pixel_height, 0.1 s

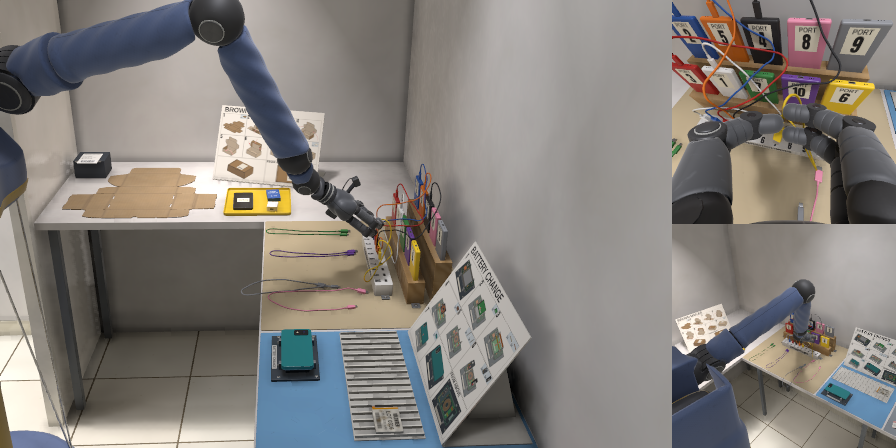R 137 834 1826, 76 59 27, 25 11 -96, 0, tips 0 -12 158, 15 8 159, -15 9 159. Base. Camera 1012, 1 42 91, 100 -3 0

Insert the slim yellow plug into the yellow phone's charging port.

R382224193497493473500t500502499i500499499m500498499 B500500500
